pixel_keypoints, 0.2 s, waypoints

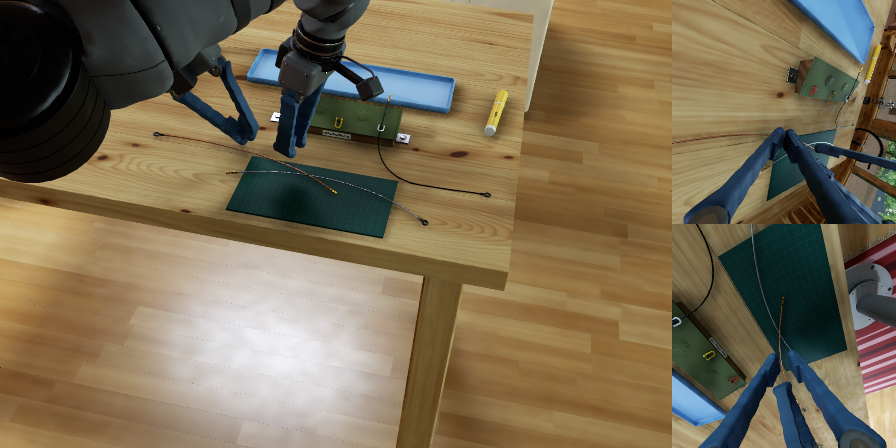R -64 -117 1266, -24 68 69, -45 55 -70, 13. L -132 -136 1315, 57 65 50, 80 -33 -49, 0. Camera 1582, 5 -76 -64

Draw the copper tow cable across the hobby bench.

R470279503 L357290509414373509404381509
